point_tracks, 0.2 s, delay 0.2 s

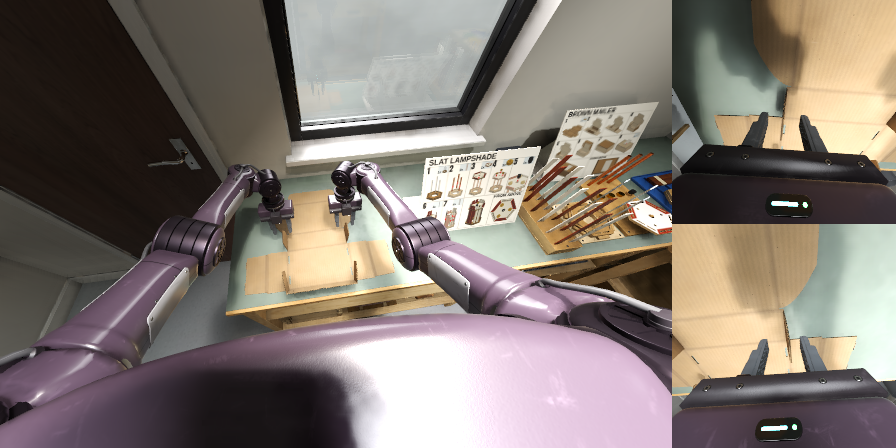R 33 -6 837, 3 69 72, 99 -12 7, 45. L -196 22 820, 3 69 73, 99 -13 7, 45. Base. Head -8 58. Camera 789, 0 -52 -85
0: (343.7, 196.4, 0.750)
1: (335.3, 222.4, 0.835)
2: (352.3, 220.3, 0.839)
10: (273.9, 204.4, 0.733)
11: (290.4, 227.8, 0.822)
12: (272.6, 230.0, 0.818)
base: (0.000, 0.000, 0.000)
head: (-0.140, 1.013)

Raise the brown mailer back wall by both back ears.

0: (344.5, 202.1, 0.772)
1: (341.5, 226.3, 0.857)
2: (347.8, 225.5, 0.859)
10: (277.0, 210.4, 0.752)
11: (287.2, 233.2, 0.841)
12: (280.6, 234.0, 0.839)
